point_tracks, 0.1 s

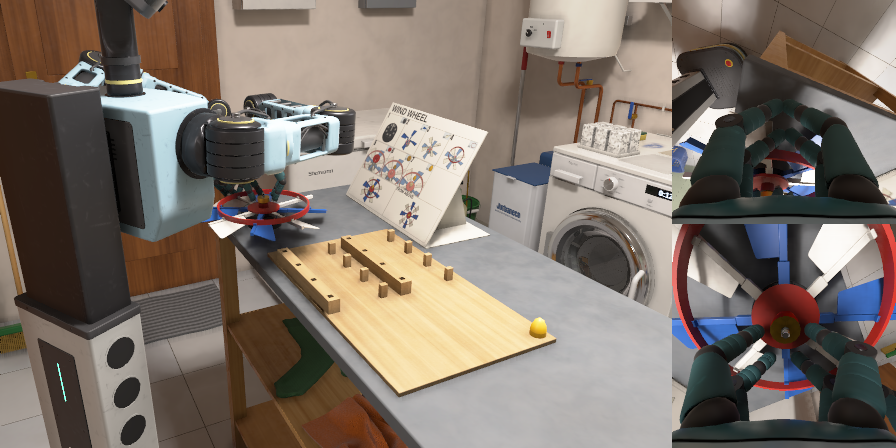R -182 -78 1465, 0 93 37, -100 -3 7, 41, tips 17 -28 131, 19 29 131, -19 16 131, -19 -17 131. L -289 -90 1579, 13 96 26, 66 -28 70, 0, tips 19 5 130, 19 -8 130, -19 -5 129, -19 8 131. Base. Camera 553, 0 -93 -37
0: (262.4, 147.3, 1.421)
1: (276.2, 193.2, 1.463)
2: (252.8, 192.5, 1.467)
3: (0.017, -0.028, 0.131)
4: (0.019, 0.029, 0.131)
5: (-0.019, 0.016, 0.131)
6: (-0.019, -0.017, 0.131)
10: (223.2, 147.6, 1.548)
11: (233.7, 189.6, 1.586)
12: (228.1, 191.3, 1.572)
13: (0.019, 0.005, 0.130)
14: (0.019, -0.008, 0.130)
15: (-0.019, -0.005, 0.129)
16: (-0.019, 0.008, 0.131)
base: (0.000, 0.000, 0.000)

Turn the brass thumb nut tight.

0: (262.2, 147.3, 1.421)
1: (278.3, 193.2, 1.463)
2: (250.3, 192.5, 1.468)
3: (0.018, -0.032, 0.132)
4: (0.019, 0.034, 0.131)
5: (-0.019, 0.032, 0.131)
6: (-0.019, -0.032, 0.131)
10: (223.1, 147.8, 1.548)
11: (233.6, 189.8, 1.587)
12: (227.9, 191.5, 1.573)
13: (0.019, 0.004, 0.130)
14: (0.019, -0.004, 0.129)
16: (-0.019, 0.005, 0.128)
